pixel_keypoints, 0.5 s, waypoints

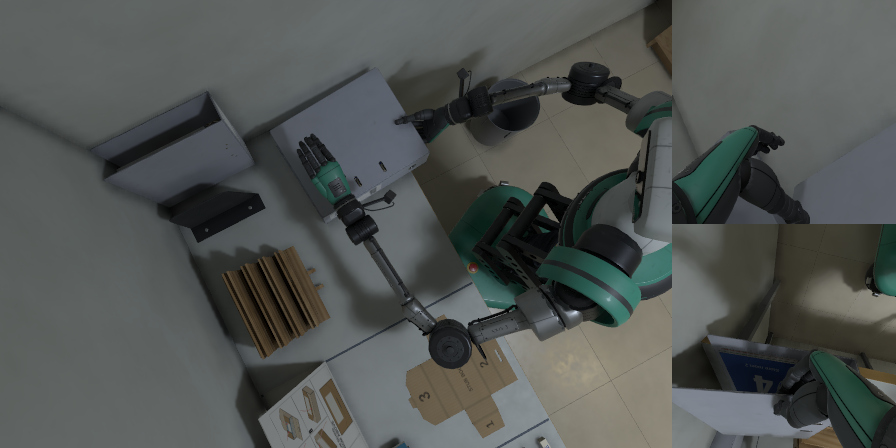R 176 -280 1178, -100 6 5, 6 29 95, 0, tips 11 31 125, 20 40 119, 4 45 122, -12 50 120, -28 54 110. L -41 -174 1064, -43 -61 67, 32 59 74, 96, tips 15 10 124, 21 -102 126, 4 -103 126, -13 -104 122, -28 -103 103. Base. Camera 2008, -1 -13 -99

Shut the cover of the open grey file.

R602348513560351517560356517t512559463i499488492m502493495r501497499l501496498 L483383519475381522457327532t500499500i500498500r500500500l500500500 B500500500
